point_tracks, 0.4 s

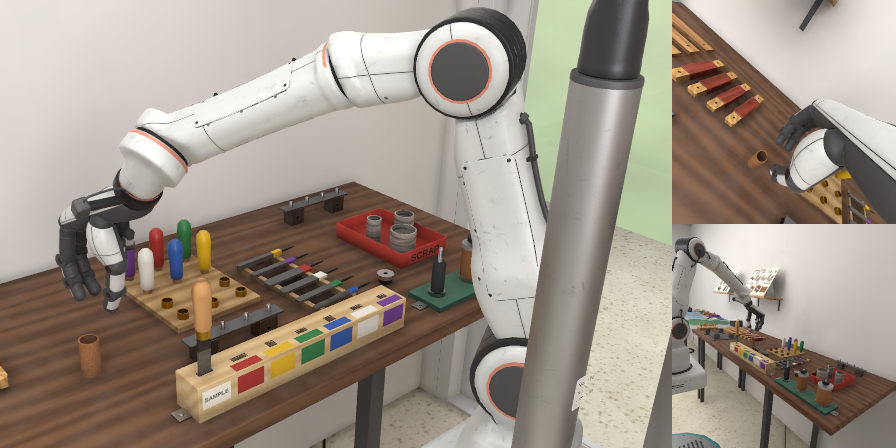R -353 102 1156, -6 91 42, -77 -31 56, 37, tips 22 37 176, 34 96 178, 9 95 177, -14 57 94, -30 55 85. Base. Camera 1512, 4 -91 -40
0: (91.3, 218.4, 1.106)
1: (109.0, 299.0, 1.140)
2: (85.9, 285.3, 1.172)
3: (0.022, 0.037, 0.176)
4: (0.034, 0.096, 0.178)
5: (0.009, 0.095, 0.177)
6: (-0.014, 0.057, 0.094)
7: (-0.030, 0.055, 0.085)
base: (0.000, 0.000, 0.000)

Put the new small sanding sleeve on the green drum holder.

0: (86.9, 228.9, 1.105)
1: (104.2, 309.5, 1.139)
2: (81.0, 295.3, 1.171)
6: (-0.014, 0.058, 0.094)
7: (-0.030, 0.056, 0.084)
